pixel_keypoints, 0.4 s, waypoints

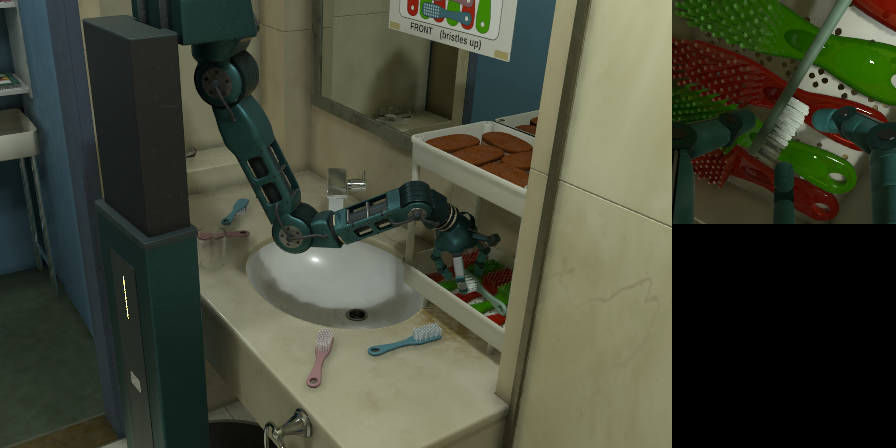R 278 117 1559, 24 82 51, -90 39 -21, 56, tips 0 -36 152, 31 18 152, -32 18 153. Base. Camera 855, 3 -90 -43

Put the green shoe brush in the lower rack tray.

R617513501639571500611589501t500502500i498499500m503498500 B500500500
